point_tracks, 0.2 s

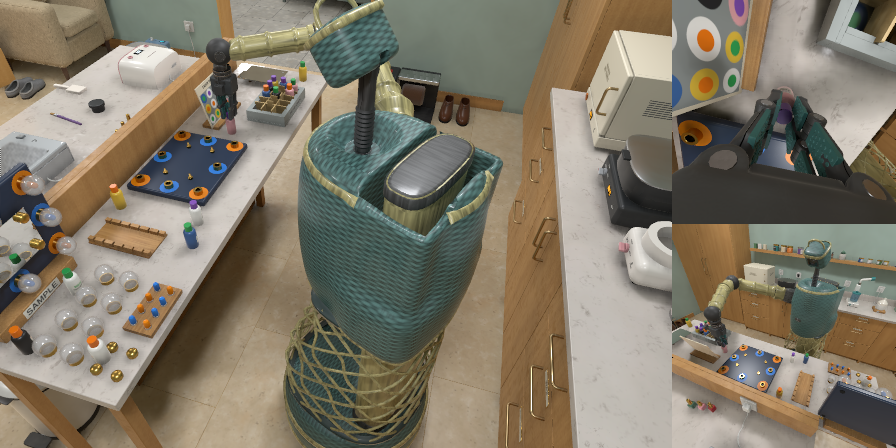R -396 -412 1732, -2 72 70, 96 21 -19, 17. Base. Camera 1015, 2 -71 -70
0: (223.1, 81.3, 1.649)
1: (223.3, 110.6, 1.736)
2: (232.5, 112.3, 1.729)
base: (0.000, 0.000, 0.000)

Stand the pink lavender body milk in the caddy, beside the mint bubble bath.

0: (223.1, 80.7, 1.646)
1: (224.1, 110.2, 1.733)
2: (231.9, 111.6, 1.727)
